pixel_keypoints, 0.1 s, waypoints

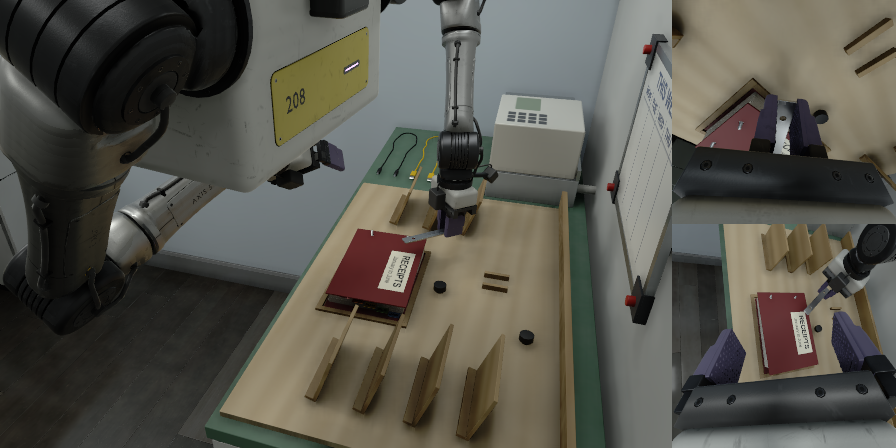R -40 -99 999, 56 13 82, 82 -25 -52, 94. L 237 6 1162, 2 85 52, 36 48 -80, 17. Base. Camera 721, -2 -85 -52

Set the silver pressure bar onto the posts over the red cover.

R433391499453430499503400500 L595421509593501514591494504 B500500500
